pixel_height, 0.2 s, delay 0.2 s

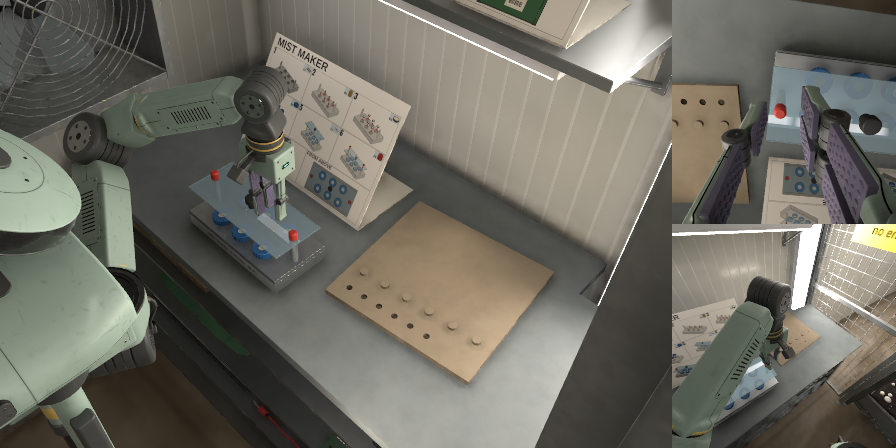R -119 852 888, 0 100 0, -78 0 62, 28. Camera 1074, 0 71 70, 100 0 0

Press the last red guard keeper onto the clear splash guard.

done
